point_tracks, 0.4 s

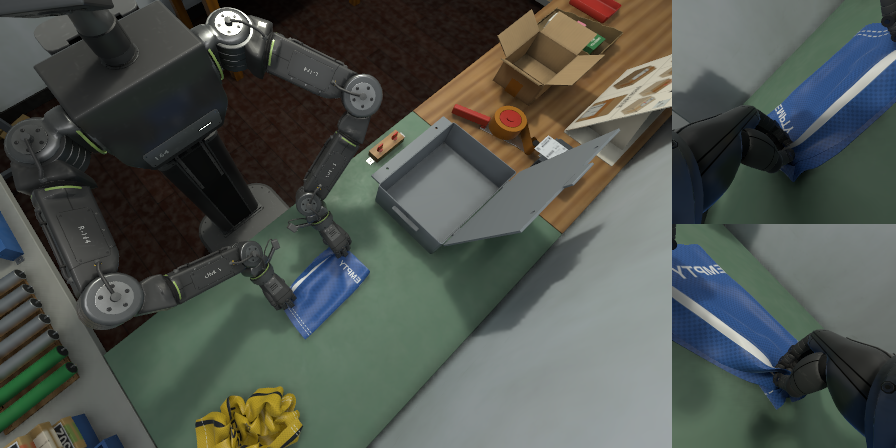R -135 210 920, 12 46 88, 67 62 -41, 0, tips 13 35 103, 18 47 105, 4 47 104, -11 44 103, -23 45 92. L 1 85 966, 12 46 88, -67 -62 41, 0, tips 14 -36 103, 18 -48 105, 3 -47 104, -11 -44 102, -24 -46 92. Base. Camera 951, -1 -35 -94
0: (276.6, 283.4, 0.815)
1: (286.2, 293.1, 0.924)
2: (290.3, 298.0, 0.916)
3: (0.013, 0.035, 0.103)
4: (0.018, 0.047, 0.105)
5: (0.004, 0.047, 0.104)
6: (-0.011, 0.044, 0.103)
7: (-0.023, 0.045, 0.092)
10: (330.2, 234.1, 0.861)
11: (333.2, 248.8, 0.970)
12: (337.6, 253.2, 0.962)
13: (0.014, -0.036, 0.103)
14: (0.018, -0.048, 0.105)
15: (0.003, -0.047, 0.104)
16: (-0.011, -0.044, 0.102)
17: (-0.024, -0.046, 0.092)
base: (0.000, 0.000, 0.000)

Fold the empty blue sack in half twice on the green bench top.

0: (276.8, 283.7, 0.798)
1: (285.6, 292.5, 0.909)
2: (289.9, 297.6, 0.901)
3: (0.013, 0.040, 0.101)
4: (0.017, 0.043, 0.104)
5: (0.004, 0.046, 0.104)
6: (-0.011, 0.043, 0.103)
10: (331.7, 233.6, 0.844)
11: (333.7, 247.8, 0.955)
12: (338.2, 252.3, 0.947)
13: (0.014, -0.040, 0.101)
14: (0.017, -0.043, 0.104)
15: (0.003, -0.045, 0.104)
16: (-0.011, -0.043, 0.102)
17: (-0.023, -0.044, 0.092)
